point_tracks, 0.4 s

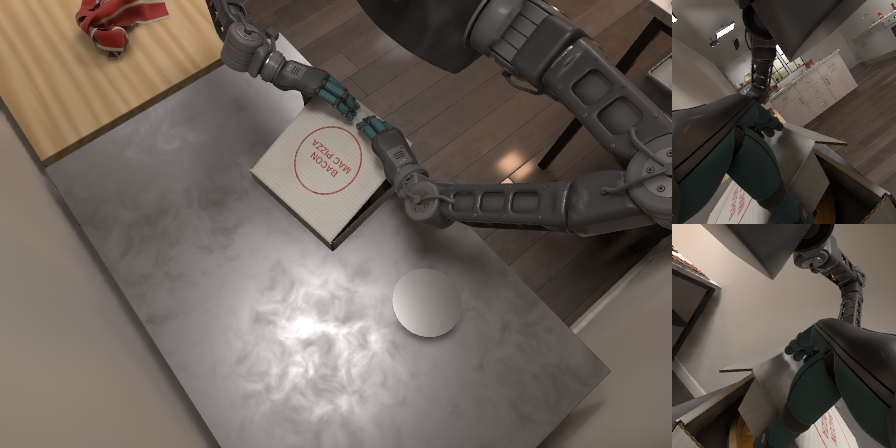R -7 -251 1014, 49 54 68, 76 11 -64, 96, tips 16 -13 122, 21 106 124, 4 106 125, -13 107 122. L 96 -157 978, -23 -13 96, 37 90 21, 96, tips 15 13 122, 21 -106 124, 4 -106 125, -13 -107 122. Base. Camera 1782, 0 -39 -92
0: (301.6, 64.4, 0.932)
1: (312.0, 108.2, 1.051)
2: (352.7, 105.9, 0.977)
3: (0.016, -0.013, 0.122)
4: (0.021, 0.106, 0.124)
5: (0.004, 0.106, 0.125)
6: (-0.013, 0.107, 0.122)
10: (402.2, 146.0, 0.862)
11: (390.5, 173.6, 0.990)
12: (370.9, 121.4, 0.966)
13: (0.015, 0.013, 0.122)
14: (0.021, -0.106, 0.124)
15: (0.004, -0.106, 0.125)
16: (-0.013, -0.107, 0.122)
base: (0.000, 0.000, 0.000)

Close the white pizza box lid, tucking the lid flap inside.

0: (285.3, 53.0, 0.918)
1: (298.3, 98.6, 1.037)
2: (338.5, 94.8, 0.963)
3: (0.012, -0.008, 0.122)
6: (-0.013, 0.106, 0.122)
10: (410.7, 153.7, 0.832)
11: (397.2, 180.6, 0.960)
12: (377.7, 126.8, 0.935)
13: (0.012, 0.008, 0.123)
14: (0.021, -0.105, 0.124)
16: (-0.012, -0.106, 0.122)
